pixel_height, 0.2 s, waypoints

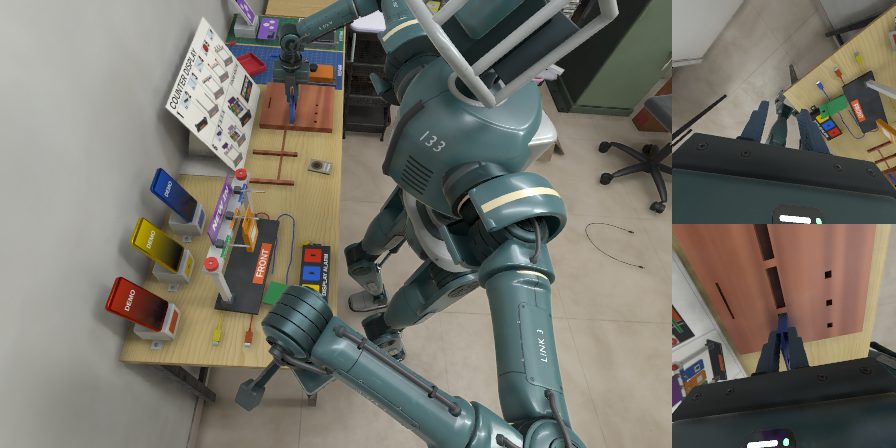R -95 838 1034, 0 100 -1, 100 0 -3, 13. L -14 612 131, 2 100 -1, -58 2 82, 42. Base. Camera 906, 5 84 54, 100 -6 0

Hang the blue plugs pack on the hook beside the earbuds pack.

R291091097500498500498 L302365294 B500500500
